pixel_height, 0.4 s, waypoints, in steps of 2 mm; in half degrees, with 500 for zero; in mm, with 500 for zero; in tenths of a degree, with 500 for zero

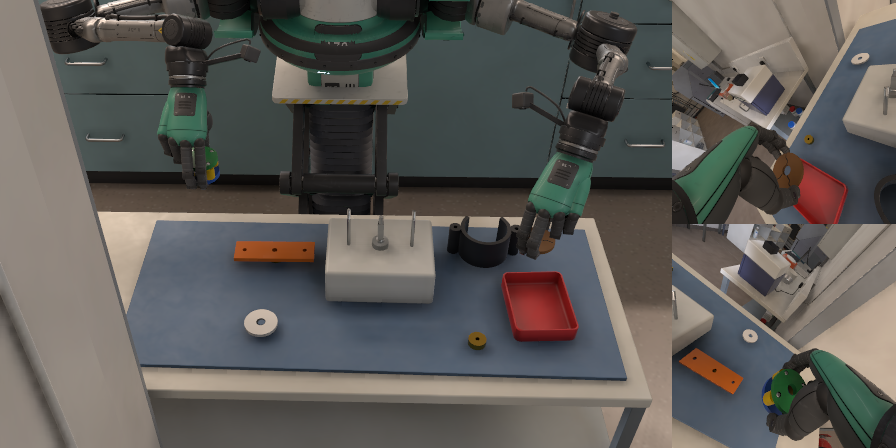R -231 800 1034, 0 100 2, -4 2 -100, 52, tips 15 13 124, 23 80 125, 7 80 125, -10 43 56, -22 42 51. L 300 817 882, 0 100 1, 53 -1 85, 45, tips 15 -18 124, 24 -78 125, 6 -77 125, -10 -43 56, -22 -42 51. Base. Camera 1808, -1 67 75, 100 1 0

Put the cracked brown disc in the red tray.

R200168504500500500485t500514498i499492499m500493498r500500499l500500500 L548279453500499500485t501487498i499509499m500507499r500500500l501501501 B500500500
